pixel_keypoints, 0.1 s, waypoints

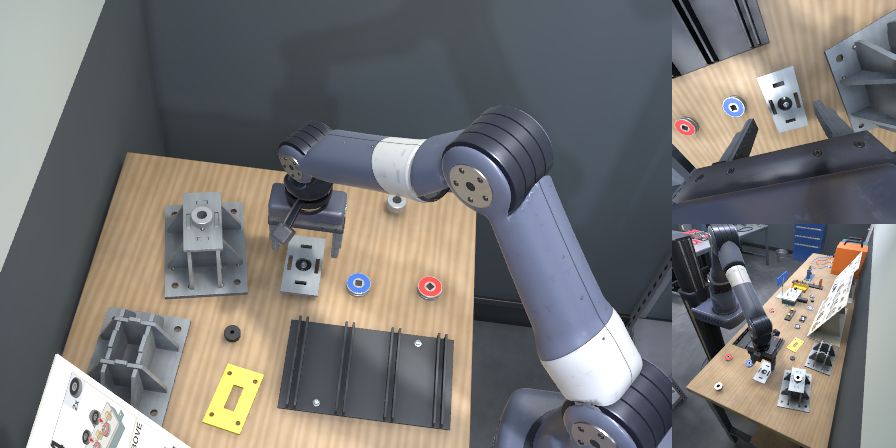R -47 33 1449, -6 59 81, -99 -13 3, 82. Base. Camera 2092, 6 -58 -81

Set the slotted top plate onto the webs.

R470480520500553519437541519 B500500500
